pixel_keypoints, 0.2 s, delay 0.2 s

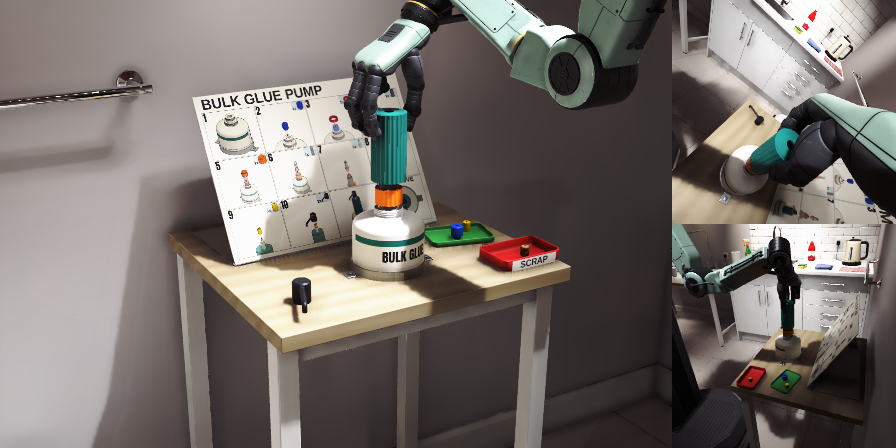R 85 -160 1501, 1 94 34, -86 18 -48, 50, tips 18 21 148, 31 89 150, 8 90 150, -13 52 67. Camera 607, -1 -94 -34

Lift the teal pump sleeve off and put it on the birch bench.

R552174484568288478536291491t502516497i499491499m500493499r500500500
